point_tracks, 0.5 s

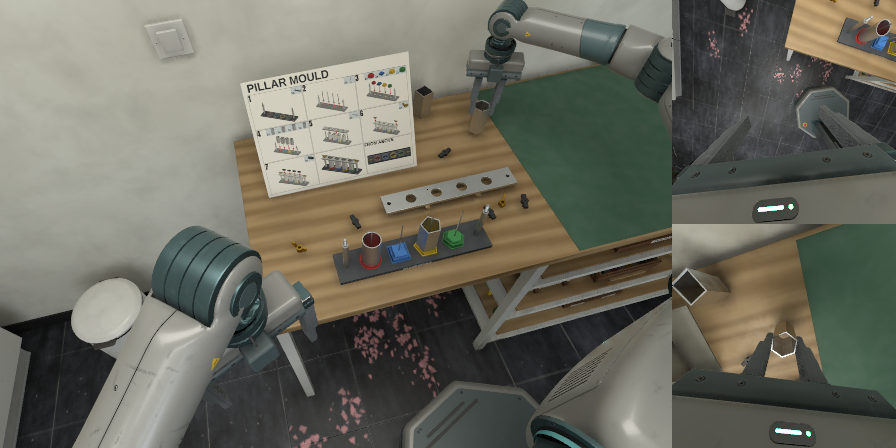R 402 -319 1155, 6 55 83, 98 12 -14, 40. L -92 188 563, 5 56 83, 79 -53 31, 128. Base. Camera 897, -5 -55 -83
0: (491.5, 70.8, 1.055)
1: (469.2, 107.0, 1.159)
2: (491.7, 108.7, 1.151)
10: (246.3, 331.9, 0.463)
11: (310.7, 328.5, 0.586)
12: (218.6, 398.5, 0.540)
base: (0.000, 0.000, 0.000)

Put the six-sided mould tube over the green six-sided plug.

0: (492.1, 82.9, 0.927)
1: (469.2, 122.4, 1.031)
2: (490.3, 124.5, 1.022)
10: (246.3, 332.5, 0.463)
11: (310.8, 328.8, 0.585)
12: (218.7, 399.0, 0.540)
